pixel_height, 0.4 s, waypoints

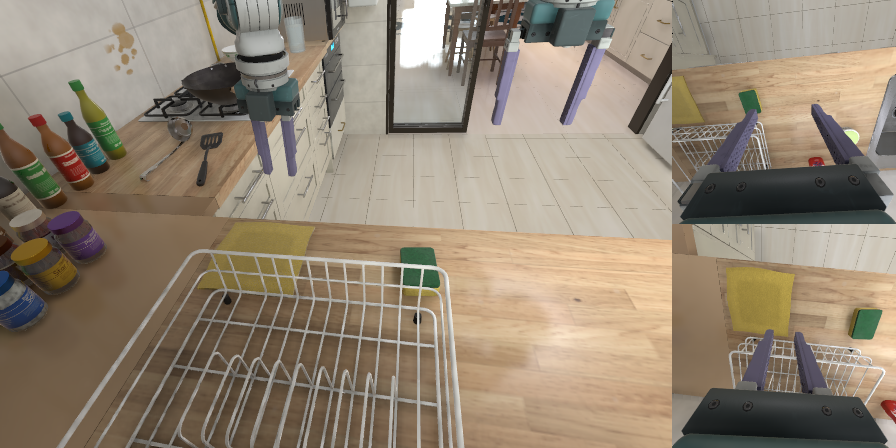R -119 281 472, -6 100 2, 98 7 -18, 30. L 261 218 454, -1 100 0, 98 1 -18, 80. Camera 507, -6 66 75, 100 9 0

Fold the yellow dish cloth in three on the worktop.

R279169224499500500500 L560115289500500499500
